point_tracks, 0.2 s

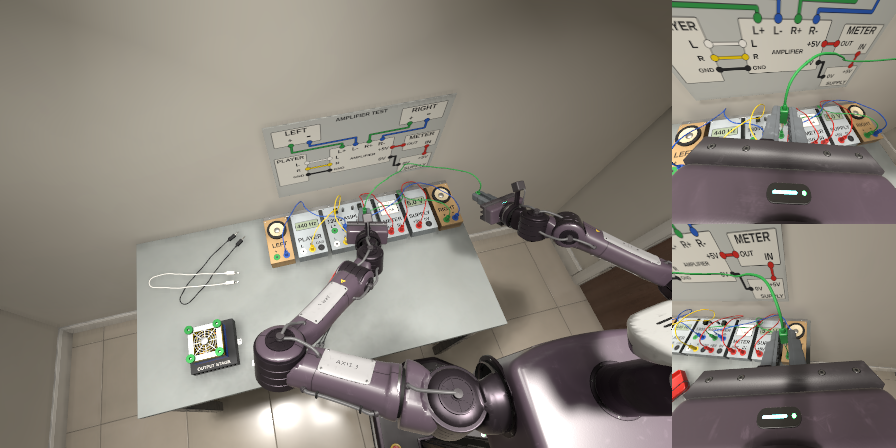R 431 -83 1144, -35 -42 84, 92 -33 22, 11. L 84 -34 1125, -1 -60 80, 100 1 1, 11. Base. Camera 2067, 0 -45 -89
0: (507.1, 211.0, 1.044)
1: (473.7, 196.9, 1.141)
2: (482.2, 193.7, 1.148)
10: (366.4, 237.4, 1.029)
11: (368.7, 211.7, 1.125)
12: (358.3, 211.6, 1.124)
base: (0.000, 0.000, 0.000)

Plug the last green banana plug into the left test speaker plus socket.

0: (506.4, 209.5, 1.043)
1: (475.1, 193.9, 1.141)
2: (480.7, 191.6, 1.144)
10: (364.2, 236.6, 1.029)
11: (365.8, 208.7, 1.119)
12: (359.0, 208.6, 1.119)
